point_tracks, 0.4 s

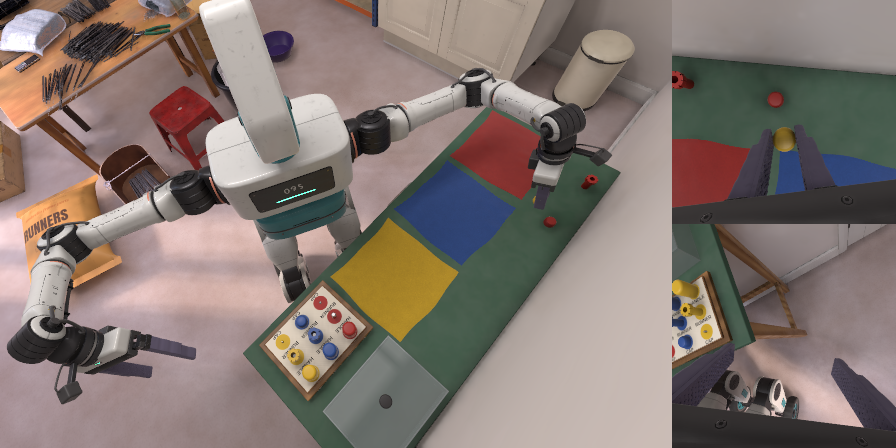R -380 313 775, 48 46 75, -86 42 30, 128. L 535 -65 892, 31 53 79, -50 80 -34, 29. Base. Camera 1702, -10 -45 -89
0: (115.5, 352.4, 0.685)
1: (190.6, 351.6, 0.753)
2: (143.9, 371.3, 0.797)
10: (549.2, 167.4, 0.798)
11: (538.2, 205.1, 0.884)
12: (543.7, 190.6, 0.900)
base: (0.000, 0.000, 0.000)

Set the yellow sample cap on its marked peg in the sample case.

0: (115.6, 352.5, 0.686)
1: (190.7, 351.7, 0.753)
2: (144.0, 371.3, 0.797)
10: (516.9, 183.3, 0.788)
11: (507.3, 219.5, 0.876)
12: (514.7, 207.2, 0.888)
